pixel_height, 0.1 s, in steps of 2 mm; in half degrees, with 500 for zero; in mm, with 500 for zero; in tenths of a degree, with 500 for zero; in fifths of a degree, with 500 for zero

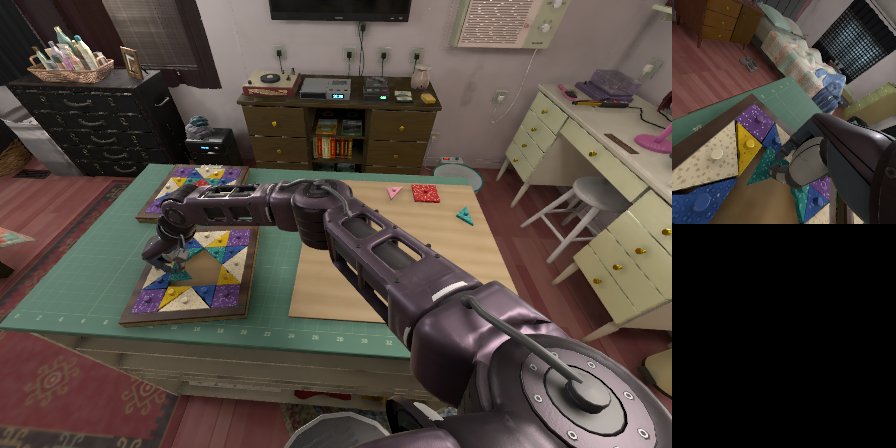R -361 504 321, 1 100 1, -100 1 -9, 2, tips 13 26 104, 14 46 106, 5 37 60, -8 34 54, -18 33 49. Base. Head -28 48. Camera 1415, 0 74 67, 100 0 0

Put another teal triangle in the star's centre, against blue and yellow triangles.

R174270452500500500498t500501500i500498499m500500500r500500500l500500500 B500500500
